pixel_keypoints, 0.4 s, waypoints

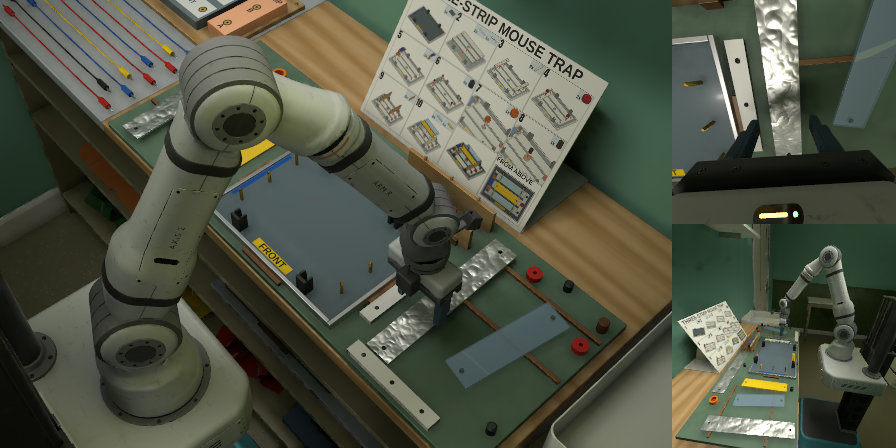R 135 122 1333, 4 60 80, 66 58 -47, 68. Base. Camera 1181, -1 -63 -78

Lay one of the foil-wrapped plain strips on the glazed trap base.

R586574520564610519603661519 B500500500
